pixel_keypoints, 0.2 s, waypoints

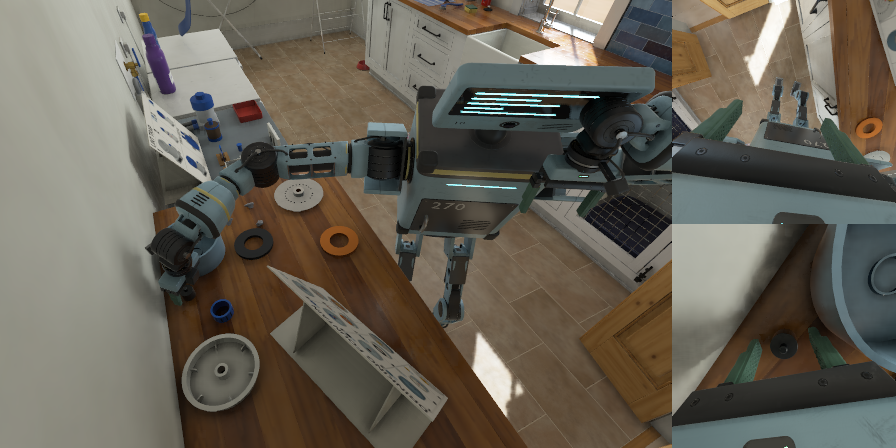R -424 185 973, -19 64 75, 24 -71 66, 66. L 463 -34 737, 1 68 73, -100 -6 7, 110. Base. Camera 868, -1 -68 -73

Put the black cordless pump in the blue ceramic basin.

R343562500345607514353587487 L744407500 B500500500
